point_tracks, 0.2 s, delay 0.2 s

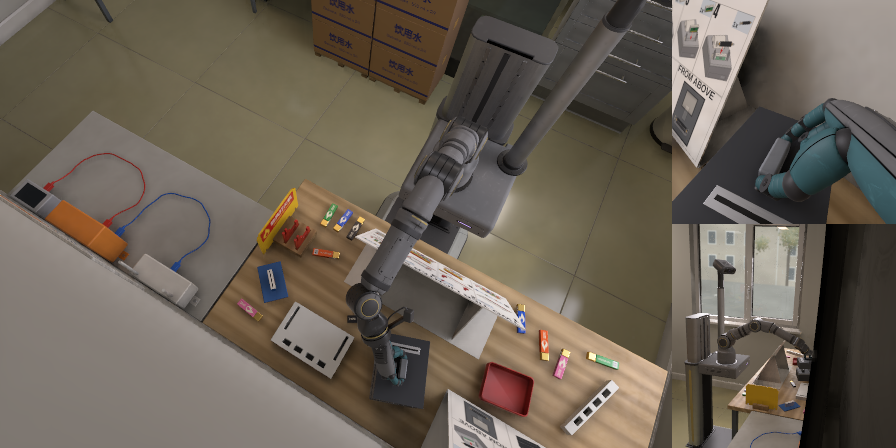R 154 336 968, 56 42 72, -18 91 -38, 24, tips 12 14 104, 11 64 105, 6 37 53. Base. Camera 1175, 1 -40 -92
0: (376.3, 358.4, 0.882)
1: (402.5, 358.1, 0.977)
2: (400.2, 377.9, 0.960)
3: (0.012, 0.014, 0.104)
4: (0.011, 0.064, 0.105)
5: (0.006, 0.037, 0.053)
base: (0.000, 0.000, 0.000)

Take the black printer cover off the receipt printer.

0: (366.2, 349.9, 0.870)
1: (393.5, 355.3, 0.960)
2: (391.1, 368.5, 0.949)
3: (0.015, 0.041, 0.097)
4: (0.016, 0.037, 0.097)
5: (0.005, 0.037, 0.053)
